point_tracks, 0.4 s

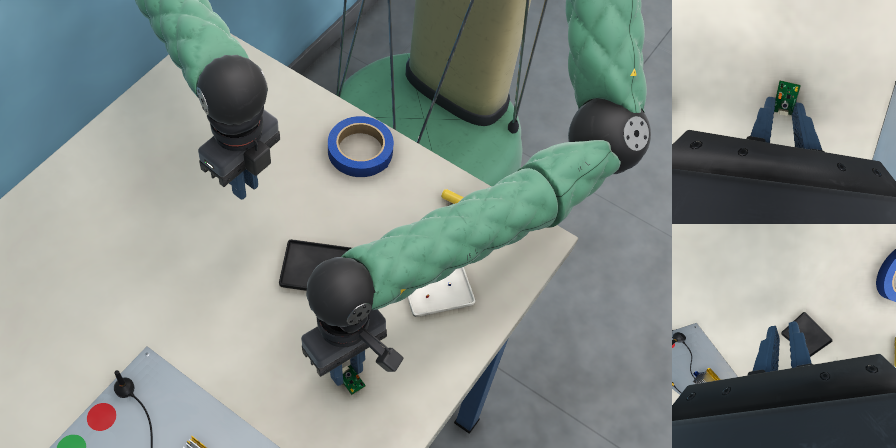R -132 -57 1338, -1 54 84, 67 -62 41, 14. L 16 212 1334, 4 60 80, -84 46 -30, 24. Camera 1261, 0 -54 -84
0: (237.2, 132.5, 1.238)
1: (235.7, 191.2, 1.331)
2: (252.3, 177.0, 1.345)
10: (342.6, 326.5, 1.239)
11: (333.1, 376.8, 1.328)
12: (358.2, 361.5, 1.341)

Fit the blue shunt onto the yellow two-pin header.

0: (240.4, 133.5, 1.237)
1: (238.2, 191.6, 1.331)
2: (255.2, 177.8, 1.345)
10: (357.4, 309.0, 1.214)
11: (350.3, 355.7, 1.307)
12: (363.9, 352.7, 1.310)
